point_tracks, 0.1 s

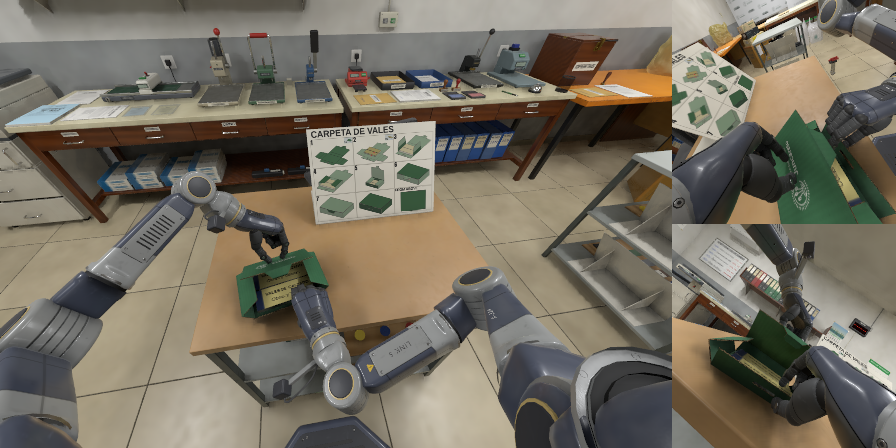R -92 186 602, -30 6 95, -30 -95 -4, 8, tips 15 30 125, 16 62 125, 6 44 74, -10 40 66, -21 39 59. L -154 82 619, 11 85 51, -90 30 -31, 8, tips 15 -31 124, 15 -64 125, 6 -44 75, -10 -40 66, -21 -39 59. Base. Camera 586, 0 -71 -70
0: (307.1, 313.0, 0.488)
1: (299.3, 304.1, 0.603)
2: (295.8, 293.4, 0.602)
3: (0.015, 0.030, 0.125)
4: (0.016, 0.062, 0.125)
5: (0.006, 0.044, 0.074)
6: (-0.010, 0.040, 0.066)
7: (-0.021, 0.039, 0.059)
10: (261.8, 214.1, 0.557)
11: (268.6, 257.3, 0.615)
12: (279.5, 253.6, 0.623)
13: (0.015, -0.031, 0.124)
14: (0.015, -0.064, 0.125)
15: (0.006, -0.044, 0.075)
16: (-0.010, -0.040, 0.066)
17: (-0.021, -0.039, 0.059)
base: (0.000, 0.000, 0.000)

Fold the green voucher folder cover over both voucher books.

0: (306.9, 312.9, 0.489)
1: (299.1, 303.8, 0.603)
2: (295.7, 293.4, 0.602)
3: (0.015, 0.031, 0.124)
4: (0.016, 0.063, 0.125)
10: (263.4, 220.6, 0.565)
11: (269.8, 262.8, 0.622)
12: (281.1, 258.8, 0.631)
13: (0.017, -0.029, 0.124)
15: (0.006, -0.044, 0.074)
16: (-0.010, -0.040, 0.067)
